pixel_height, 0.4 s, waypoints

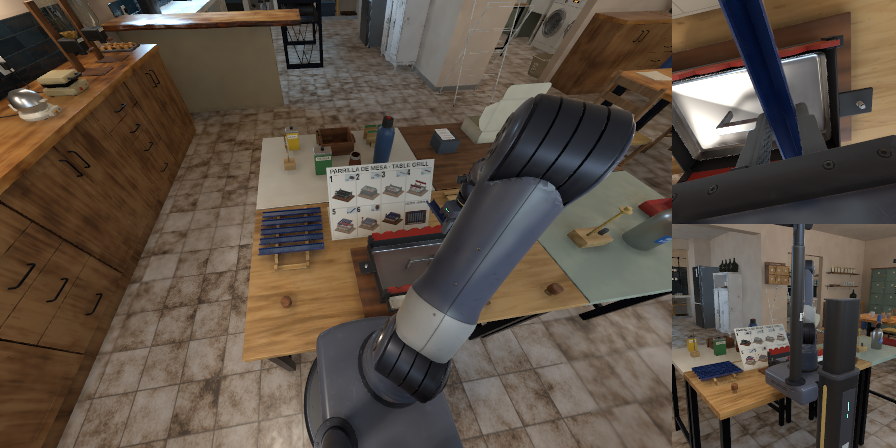R 369 583 435, -1 100 1, 97 1 24, 28. Base. Head -8 52. Camera 793, 0 79 61, 100 0 0

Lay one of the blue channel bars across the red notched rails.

R458229199500512500473 B500500500 E500500
